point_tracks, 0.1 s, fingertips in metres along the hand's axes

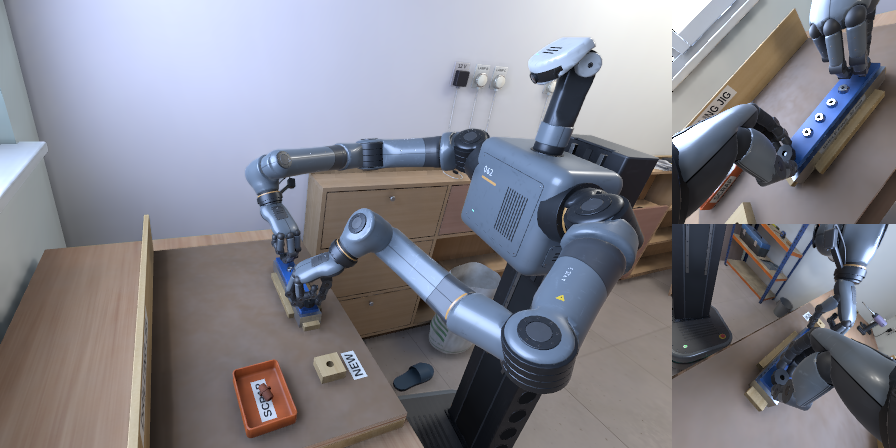R -134 79 981, -12 88 46, 61 43 -66, 22, tips 16 28 123, 25 66 124, 6 65 124, -13 40 63. L -60 169 832, -10 88 46, 99 5 12, 22, tips 17 -27 123, 25 -65 125, 6 -65 124, -13 -40 62. Base. Camera 637, 12 -88 -46
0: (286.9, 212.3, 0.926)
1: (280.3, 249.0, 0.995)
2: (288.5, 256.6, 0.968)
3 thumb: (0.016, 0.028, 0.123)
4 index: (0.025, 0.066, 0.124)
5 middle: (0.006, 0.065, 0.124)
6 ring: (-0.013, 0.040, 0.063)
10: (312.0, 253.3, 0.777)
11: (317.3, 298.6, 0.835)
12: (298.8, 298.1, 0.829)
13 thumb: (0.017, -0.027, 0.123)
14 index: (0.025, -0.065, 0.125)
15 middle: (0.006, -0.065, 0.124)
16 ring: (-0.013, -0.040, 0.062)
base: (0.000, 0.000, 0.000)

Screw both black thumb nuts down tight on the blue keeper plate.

0: (287.2, 211.8, 0.927)
1: (284.1, 249.8, 0.993)
2: (285.2, 255.2, 0.970)
3 thumb: (0.017, 0.037, 0.121)
4 index: (0.025, 0.062, 0.123)
5 middle: (0.006, 0.063, 0.124)
6 ring: (-0.013, 0.040, 0.060)
10: (312.5, 253.3, 0.777)
11: (313.7, 300.1, 0.829)
12: (303.1, 296.5, 0.836)
13 thumb: (0.018, -0.038, 0.121)
14 index: (0.025, -0.061, 0.123)
15 middle: (0.006, -0.060, 0.123)
16 ring: (-0.013, -0.040, 0.059)
